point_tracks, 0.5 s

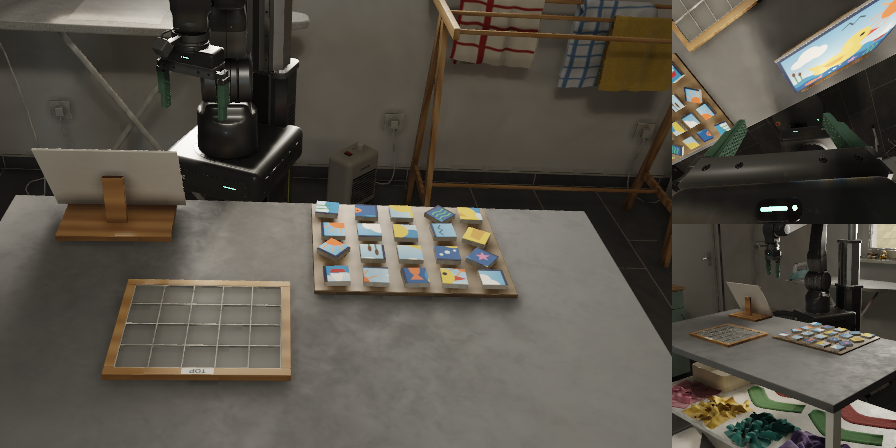R -269 -222 1425, -6 83 55, -94 -24 26, 110. Base. Camera 862, 6 -83 -55
0: (190.6, 45.0, 1.359)
1: (223.9, 112.9, 1.408)
2: (163.2, 99.1, 1.442)
base: (0.000, 0.000, 0.000)

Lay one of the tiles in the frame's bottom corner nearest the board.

0: (243.0, 77.3, 1.405)
1: (255.3, 142.1, 1.449)
2: (231.4, 127.9, 1.493)
